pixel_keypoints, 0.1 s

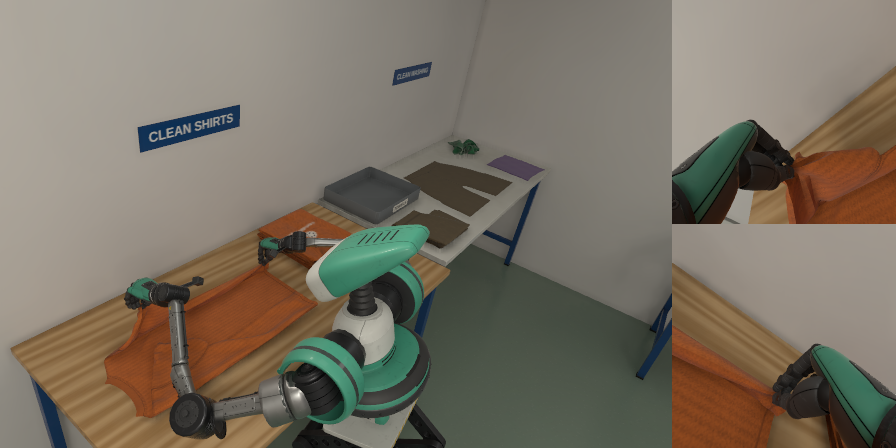R -281 143 1845, -35 72 60, -70 -63 34, 0, tips 15 38 125, 22 51 126, 6 49 126, -12 47 122, -28 49 109. L -581 238 1447, -45 66 61, 66 70 -27, 0, tips 14 -41 125, 21 -54 127, 2 -50 127, -13 -47 122, -28 -49 109. Base. Camera 1964, 11 -85 -51

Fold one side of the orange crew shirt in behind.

R437520503431557502427549504t504534483i497480490m499491495r500500500l500500500 L318579506312618505307608507t505466483i498521491m502511494r500500500l500499500 B500499508
